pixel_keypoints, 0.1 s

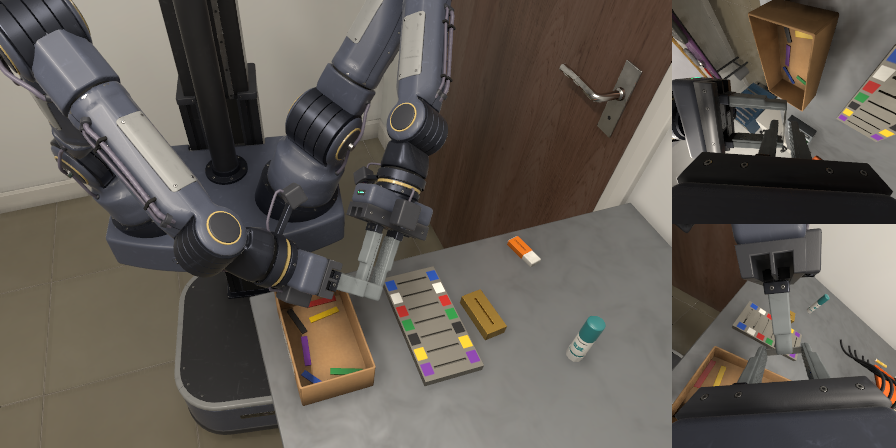R 34 87 733, 81 30 50, 50 10 -86, 49. L 48 75 739, -30 95 -7, 82 30 50, 16. Camera 751, -1 -66 -75

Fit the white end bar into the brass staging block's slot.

R449559500512585498536599503 L557461500538585494527580505
